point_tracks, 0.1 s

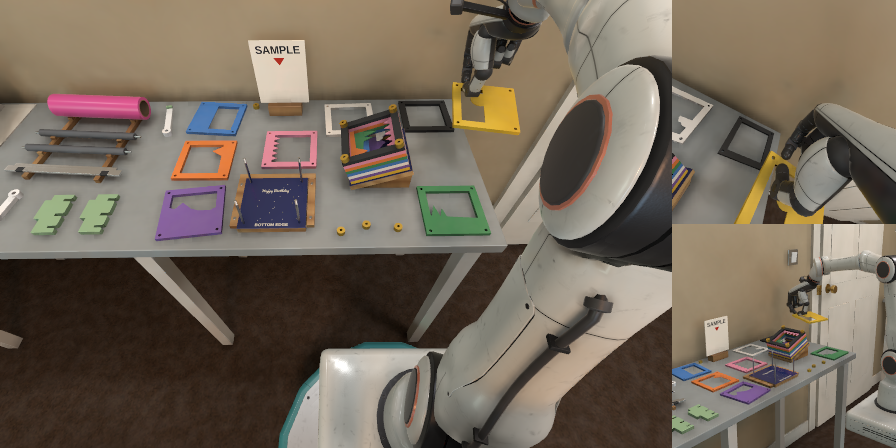R 287 -299 711, -1 57 82, 15 -81 56, 1, tips 25 50 155, 26 81 157, 9 63 89, -14 61 79, -31 59 72. Base. Head 0 54. Camera 1330, 0 -58 -81
0: (487.0, 29.2, 0.612)
1: (466.0, 89.9, 0.705)
2: (465.2, 84.5, 0.716)
3: (0.025, 0.050, 0.155)
4: (0.026, 0.081, 0.157)
5: (0.009, 0.063, 0.089)
6: (-0.014, 0.061, 0.079)
7: (-0.031, 0.059, 0.072)
base: (0.000, 0.000, 0.000)
head: (-0.001, 0.949)

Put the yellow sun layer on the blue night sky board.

0: (465.4, 34.0, 0.596)
1: (446.2, 95.6, 0.688)
2: (447.4, 90.3, 0.699)
3: (0.026, 0.063, 0.149)
4: (0.028, 0.069, 0.151)
6: (-0.014, 0.062, 0.079)
7: (-0.030, 0.059, 0.072)
